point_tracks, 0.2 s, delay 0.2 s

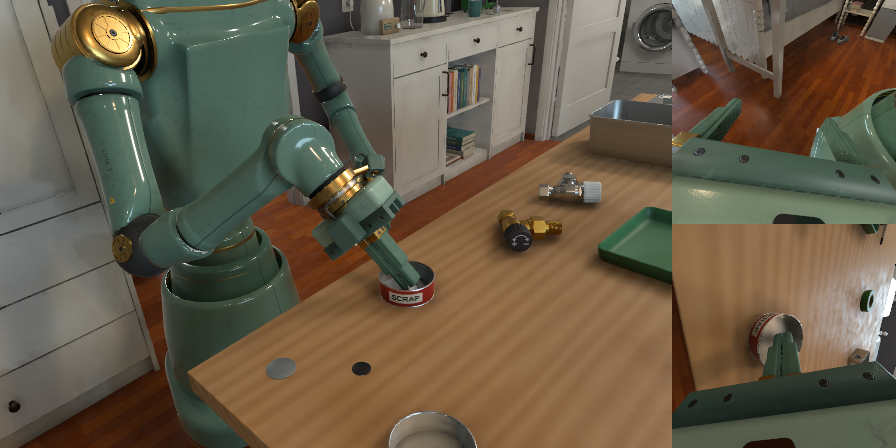R 88 66 623, 65 76 6, 62 -48 -62, 0. L 53 27 1152, -16 80 -57, -93 7 35, 110. Camera 1168, -8 -89 -45
0: (343.3, 203.2, 0.616)
1: (400.0, 279.4, 0.629)
2: (411.3, 272.7, 0.617)
10: (364.4, 194.6, 1.221)
11: (331.9, 236.4, 1.175)
12: (385.2, 232.8, 1.129)

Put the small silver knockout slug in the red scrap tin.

0: (342.4, 201.1, 0.615)
1: (395.6, 279.5, 0.633)
2: (414.2, 268.4, 0.612)
10: (364.4, 194.6, 1.221)
11: (331.9, 236.4, 1.175)
12: (385.3, 232.8, 1.129)
